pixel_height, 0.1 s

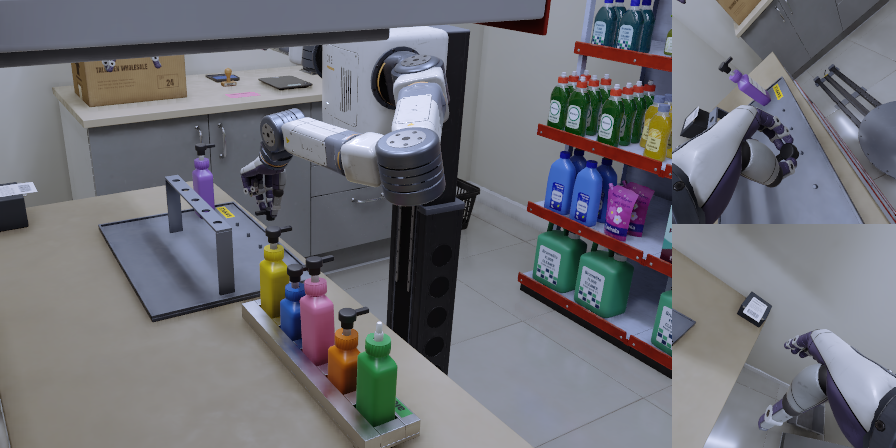R -499 316 1735, 0 100 0, -90 0 -43, 96, tips 15 -12 123, 21 106 124, 4 106 125, -13 107 122, -28 104 102. L -129 533 1334, -1 100 0, 48 1 -87, 18, tips 15 -31 123, 24 -64 125, 6 -63 124, -10 -42 56, -22 -42 51. Base. Camera 640, 1 39 92, 100 -1 0

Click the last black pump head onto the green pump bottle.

R133064325500500500500t500500500 L281210122500490499486t502482494i498510497m500509497r499499499l501501500 B500500500
